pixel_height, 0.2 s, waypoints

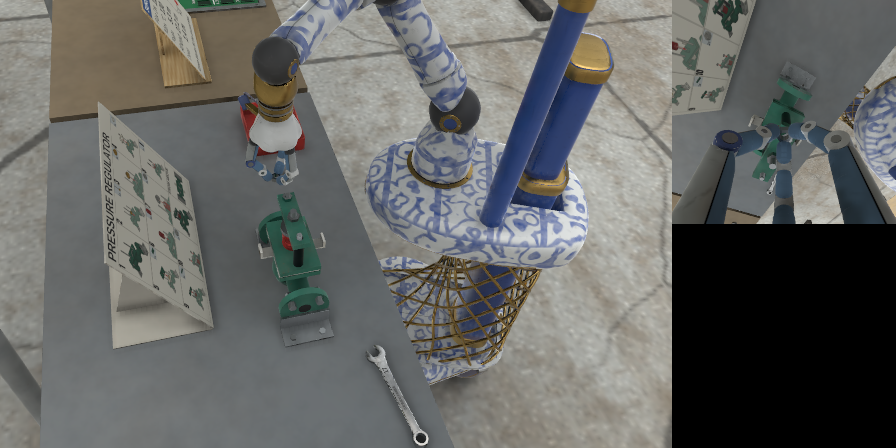R -61 810 818, -1 100 0, 97 1 23, 13, tips 0 -14 146, 13 7 146, -13 7 146. Base. Camera 1063, 5 76 65, 100 -7 0

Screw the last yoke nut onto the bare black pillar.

R285188262500488500487t500504498i494497497m505497497 B500500500
